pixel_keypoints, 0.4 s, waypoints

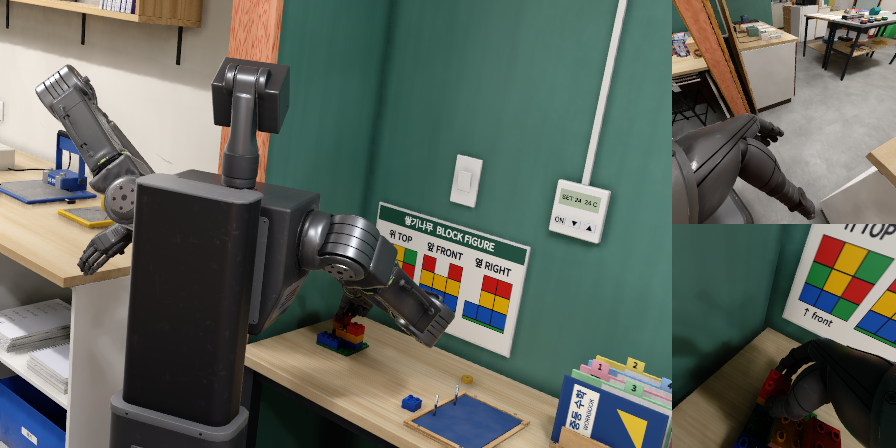R 22 234 2033, -42 79 44, 60 -12 79, 30, tips 14 16 105, 21 59 106, 6 59 105, -8 35 47, -18 35 43. L -533 77 1823, -35 62 70, 73 -28 62, 81, tips 13 10 103, 18 -89 104, 3 -89 105, -11 -90 102, -24 -88 86. Base. Camera 790, 12 -96 -25

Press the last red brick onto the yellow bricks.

R530564494502623491517615498t499492500i499510500m500510500r500499503l500499503 L275500500286539500246559500 B500500500
